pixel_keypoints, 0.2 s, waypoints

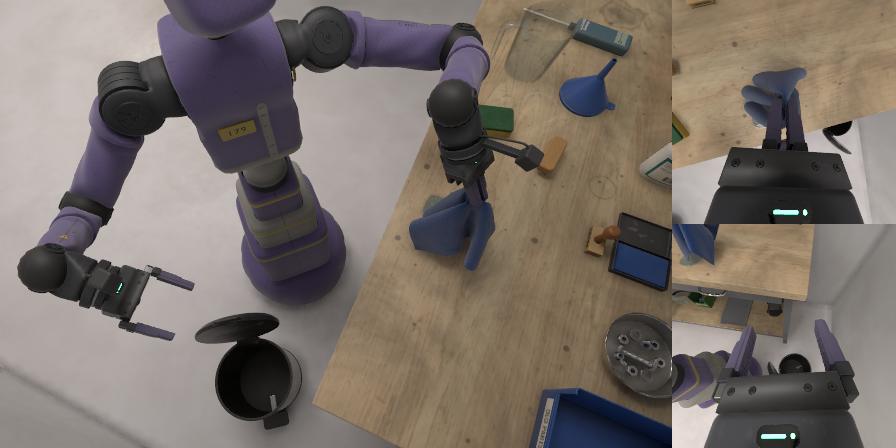R -242 129 610, 86 38 32, -20 86 -47, 68. L 233 -46 662, 42 67 61, -70 67 -25, 5. Camera 1723, -1 -36 -93

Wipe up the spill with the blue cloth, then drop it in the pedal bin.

R257585500351585500329668500 L625348515637440518645427517
